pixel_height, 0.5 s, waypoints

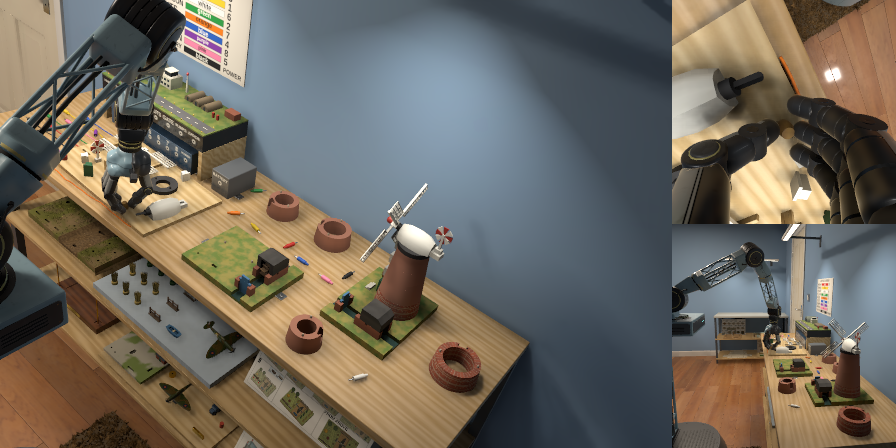R -405 1066 1431, -7 100 -3, -94 -7 -33, 13, tips 0 -17 175, 30 12 176, 0 20 178, -30 19 178. Base. Camera 1106, 11 58 80, 98 -18 0

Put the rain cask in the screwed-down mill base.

R125192068500501500487t500498500i500504501m500494498r500496499 B500500500
